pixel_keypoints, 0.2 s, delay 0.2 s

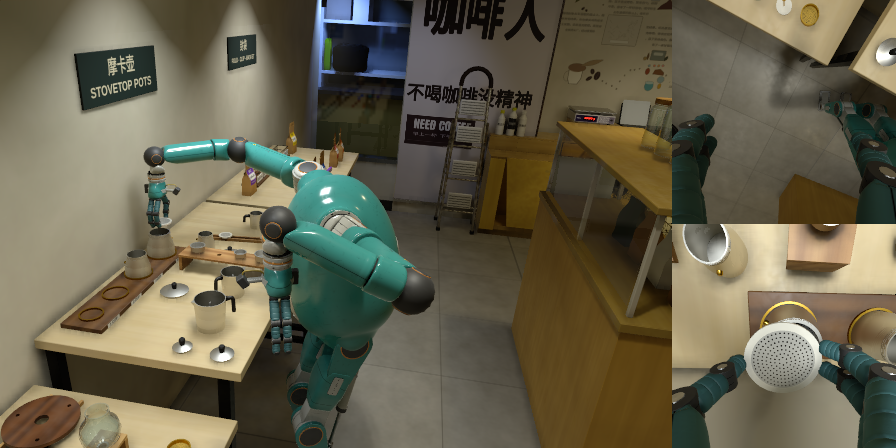R -637 -15 1841, -4 93 37, -10 37 -93, 68, tips 0 -45 145, 12 41 146, -12 41 146. L -124 216 1073, -5 92 38, -23 -38 90, 126, tips 0 75 145, 12 -74 147, -12 -74 147. Base. Camera 1734, 5 -92 -39

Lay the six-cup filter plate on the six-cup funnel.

R317447496324489492315500500t500509499i500492499m500492499 L441576500 B500500500
